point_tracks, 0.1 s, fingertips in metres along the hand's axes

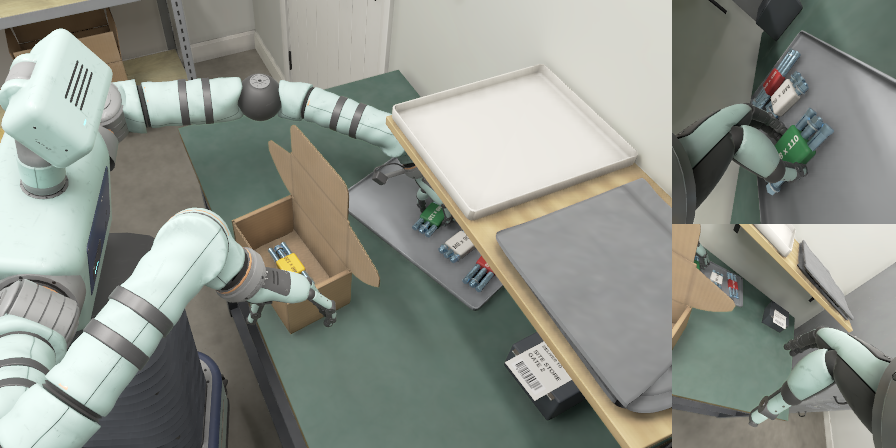R -61 123 830, -1 64 77, 100 -4 5, 81, tips 13 -10 103, 18 89 104, 3 90 105. L 208 -20 1318, 6 56 83, -81 -46 37, 41, tips 13 -13 105, 17 -66 105, 4 -66 105. Base. Camera 1856, 1 -64 -77
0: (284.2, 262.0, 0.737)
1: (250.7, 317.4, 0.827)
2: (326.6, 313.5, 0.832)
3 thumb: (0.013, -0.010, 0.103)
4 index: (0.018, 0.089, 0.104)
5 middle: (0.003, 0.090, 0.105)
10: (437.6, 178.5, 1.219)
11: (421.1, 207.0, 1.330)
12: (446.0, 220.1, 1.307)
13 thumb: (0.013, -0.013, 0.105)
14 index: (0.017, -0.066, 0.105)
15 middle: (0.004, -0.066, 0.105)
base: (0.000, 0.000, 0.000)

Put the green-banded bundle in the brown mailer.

0: (284.6, 262.1, 0.738)
1: (251.1, 317.5, 0.827)
2: (327.0, 313.6, 0.832)
10: (437.7, 178.7, 1.219)
11: (424.2, 208.7, 1.327)
12: (443.0, 218.6, 1.310)
13 thumb: (0.016, -0.047, 0.094)
14 index: (0.017, -0.042, 0.099)
15 middle: (0.004, -0.052, 0.102)
